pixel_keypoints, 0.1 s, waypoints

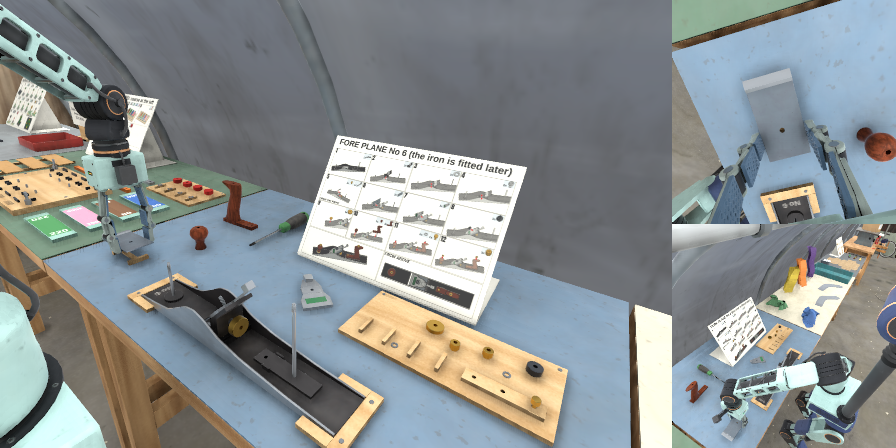R -446 29 790, -1 93 38, 59 -30 75, 59. Base. Camera 423, 4 -91 -41

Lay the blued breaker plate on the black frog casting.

R283412471281504469314490462 B500500500
